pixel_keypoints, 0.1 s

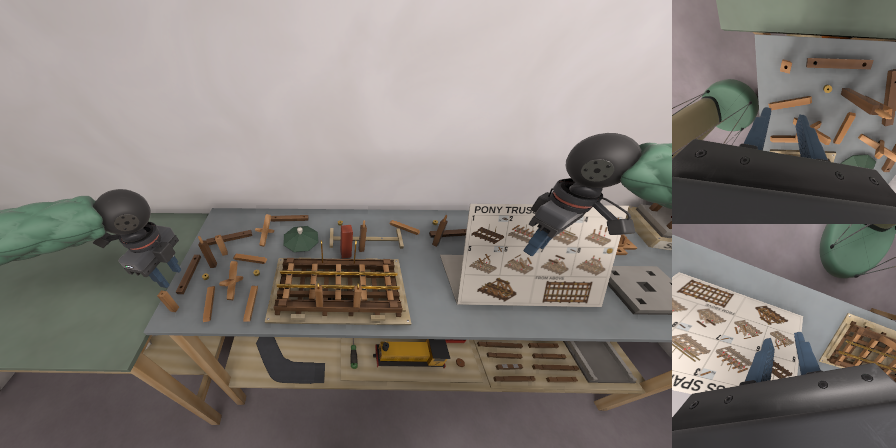R 439 48 579, 0 73 68, -85 36 -38, 30. L -416 128 659, 0 73 68, 20 -67 72, 36. Base. Head 1 43. Camera 1594, 0 -73 -69

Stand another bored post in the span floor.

R730467500 L296537525329568526311599520 B500500500 E499500
